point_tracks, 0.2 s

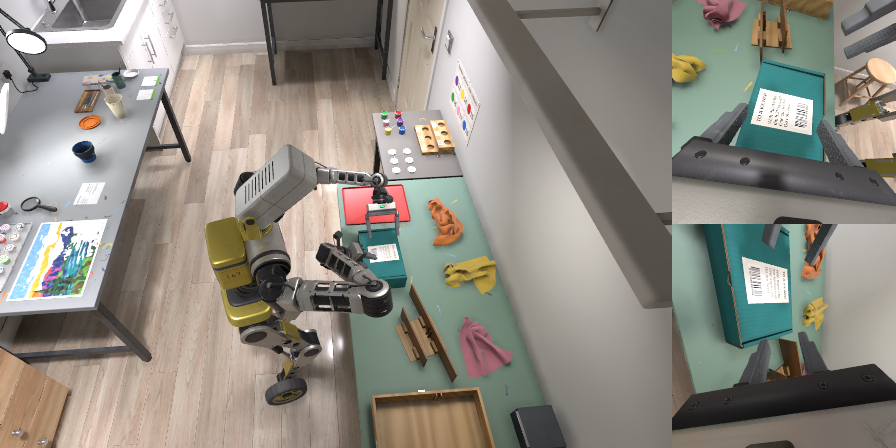R 119 135 1515, 72 18 67, 60 -65 -47, 40. L 186 39 1635, 10 99 4, -99 10 -4, 98. Base. Camera 1458, -1 -61 -79
0: (344.6, 256.2, 1.434)
1: (362.8, 265.4, 1.529)
2: (373.3, 255.2, 1.501)
10: (379.9, 202.2, 1.630)
11: (367.7, 234.4, 1.633)
12: (397.6, 231.4, 1.638)
base: (0.000, 0.000, 0.000)

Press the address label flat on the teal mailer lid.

10: (380.0, 188.7, 1.639)
11: (367.8, 220.6, 1.641)
12: (397.5, 217.8, 1.647)
